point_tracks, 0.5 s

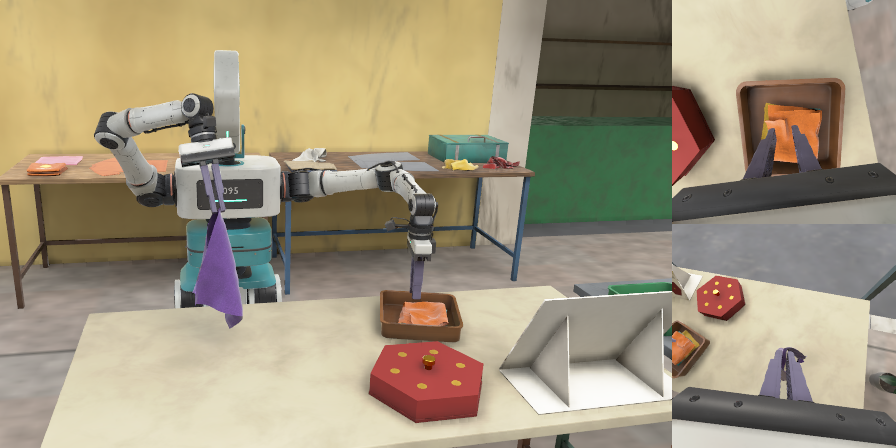R -290 -40 1493, 21 97 -9, -94 18 -29, 9. L 227 194 1739, -4 95 30, -4 -30 95, 29. Base. Camera 1606, 4 -95 -30
0: (207.4, 159.7, 1.504)
1: (222.8, 205.7, 1.497)
2: (211.0, 207.8, 1.489)
10: (417.5, 251.4, 1.703)
11: (412.9, 287.2, 1.763)
12: (415.7, 294.3, 1.716)
base: (0.000, 0.000, 0.000)

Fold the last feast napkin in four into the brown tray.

0: (207.4, 159.7, 1.504)
1: (222.0, 205.9, 1.496)
2: (211.9, 207.6, 1.489)
10: (417.4, 251.4, 1.703)
11: (412.8, 287.2, 1.763)
12: (415.6, 294.3, 1.716)
